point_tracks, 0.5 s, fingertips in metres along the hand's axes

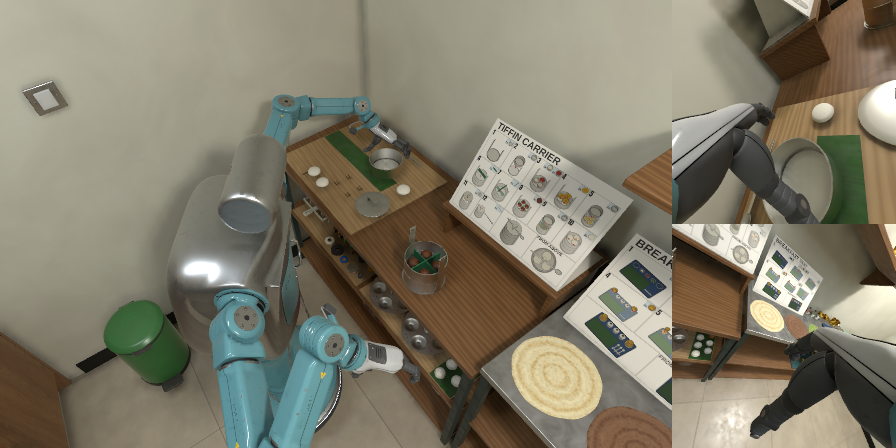R 100 313 905, 9 65 75, 100 -3 -9, 96, tips 15 -12 123, 21 106 124, 4 106 125. L 192 -262 1654, 7 68 73, -95 -17 26, 96, tips 15 35 108, 21 -128 108, 4 -128 110. Base. Camera 1947, -9 -65 -75
0: (382.7, 347.7, 0.815)
1: (355.3, 372.6, 0.911)
2: (411.1, 372.7, 0.900)
3 thumb: (0.015, -0.012, 0.123)
4 index: (0.021, 0.106, 0.124)
5 middle: (0.004, 0.106, 0.125)
10: (385.6, 128.1, 1.567)
11: (370.5, 152.5, 1.669)
12: (400.2, 156.5, 1.639)
13 thumb: (0.015, 0.035, 0.108)
14 index: (0.021, -0.128, 0.108)
15 middle: (0.004, -0.128, 0.110)
base: (0.000, 0.000, 0.000)

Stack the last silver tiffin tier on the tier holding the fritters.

0: (383.0, 347.9, 0.815)
1: (355.5, 372.8, 0.911)
2: (411.3, 372.9, 0.901)
10: (384.3, 125.5, 1.585)
11: (369.4, 149.7, 1.688)
12: (398.8, 153.7, 1.658)
13 thumb: (0.015, 0.034, 0.108)
14 index: (0.021, -0.128, 0.109)
